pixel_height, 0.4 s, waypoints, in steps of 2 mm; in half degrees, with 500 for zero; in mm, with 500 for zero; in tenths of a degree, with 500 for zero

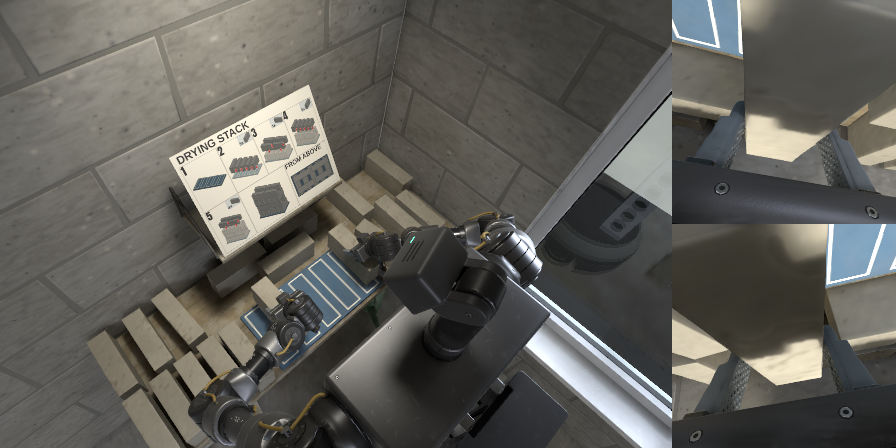R 130 1242 747, -41 78 46, -74 0 -67, 60. L -110 1228 525, -42 79 45, -73 0 -69, 60. Base. Camera 2068, 5 83 56, 100 -5 0

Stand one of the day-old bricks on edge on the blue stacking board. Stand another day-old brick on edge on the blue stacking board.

R354253403500500501490 L291300409501502500490 B500500500
